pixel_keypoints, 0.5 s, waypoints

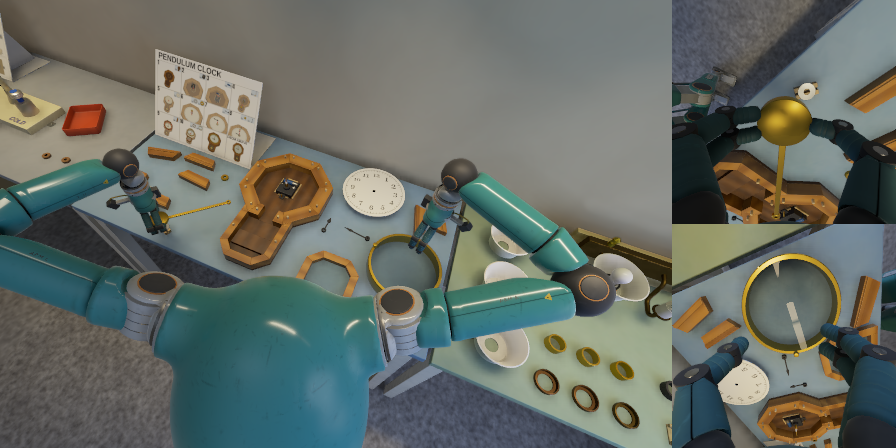R 242 31 858, -7 57 82, -62 62 -48, 80, tips 0 -49 145, 12 48 147, -12 48 147. L -527 -11 941, -8 56 83, -41 -77 48, 47, tips 0 34 131, 12 -30 131, -12 -30 131. Base. Camera 907, 7 -56 -82

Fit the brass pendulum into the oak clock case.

R603476500597498502577535498t500500500i500500500m500501500 L381467522384497510397509530t500482493i500514496m500514495 B500500500
